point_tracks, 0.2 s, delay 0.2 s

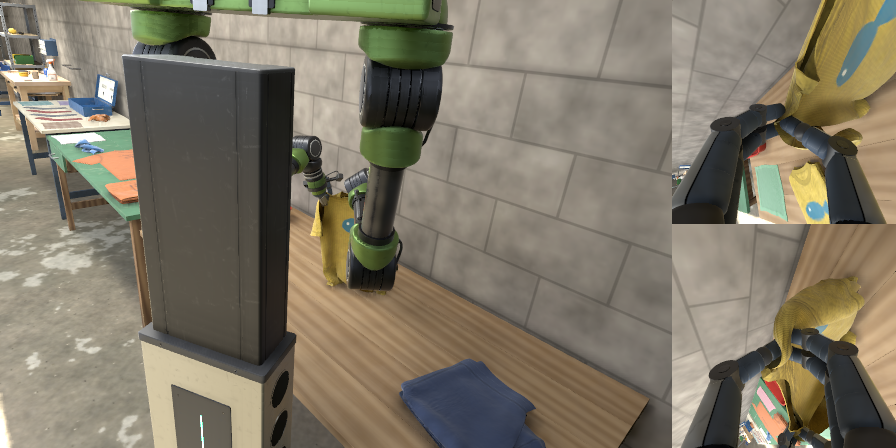R 136 -76 1425, 20 43 88, -28 89 -37, 0, tips 0 -6 141, 12 7 144, -12 7 144. L -31 -99 1473, 24 27 93, 7 95 -30, 0, tips 0 4 141, 12 -7 144, -12 -7 145. Base. Camera 850, 7 -92 -39
0: (371.6, 181.2, 1.319)
1: (376.9, 197.2, 1.428)
2: (375.5, 202.5, 1.421)
3: (0.000, -0.006, 0.141)
4: (0.012, 0.007, 0.144)
5: (-0.012, 0.007, 0.144)
10: (316.0, 181.3, 1.361)
11: (326.1, 196.9, 1.470)
12: (325.7, 191.4, 1.476)
13: (0.000, 0.004, 0.141)
14: (0.012, -0.007, 0.144)
15: (-0.012, -0.007, 0.145)
base: (0.000, 0.000, 0.000)

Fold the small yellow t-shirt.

0: (362.7, 206.0, 1.275)
1: (368.3, 221.4, 1.384)
2: (367.1, 226.9, 1.376)
3: (0.000, 0.013, 0.130)
4: (0.012, -0.009, 0.136)
5: (-0.012, -0.009, 0.136)
10: (305.8, 203.3, 1.319)
11: (316.2, 219.4, 1.426)
12: (316.2, 213.8, 1.433)
13: (0.000, -0.015, 0.130)
14: (0.012, 0.009, 0.136)
15: (-0.012, 0.009, 0.136)
